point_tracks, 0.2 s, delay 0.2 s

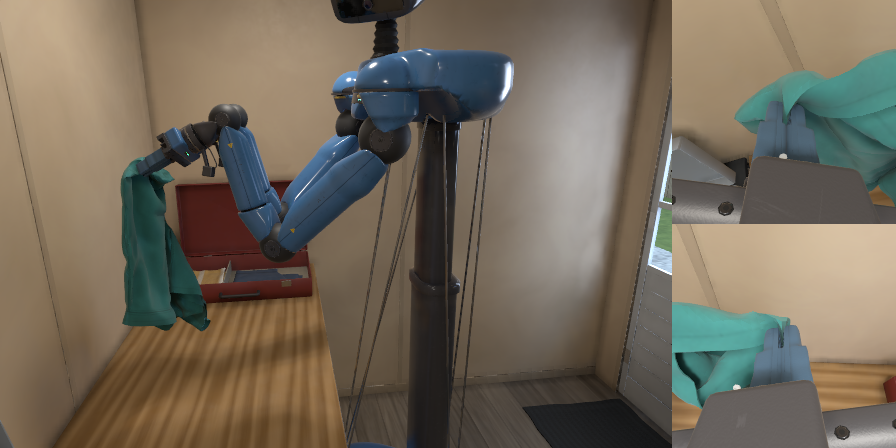R -469 -173 1203, -86 50 5, -22 -46 86, 2. L -454 -131 1045, -86 50 3, 16 22 96, 4. Base. Camera 785, -2 -96 -27
0: (200.5, 136.9, 1.197)
1: (162.8, 160.9, 1.193)
2: (163.8, 158.1, 1.212)
10: (186.7, 141.8, 1.041)
11: (146.5, 169.3, 1.057)
12: (140.6, 165.8, 1.033)
base: (0.000, 0.000, 0.000)

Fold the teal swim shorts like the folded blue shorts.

0: (192.5, 124.4, 1.191)
1: (153.1, 146.1, 1.186)
2: (154.1, 143.6, 1.203)
10: (178.6, 127.6, 1.037)
11: (136.0, 152.6, 1.048)
12: (131.2, 149.4, 1.029)
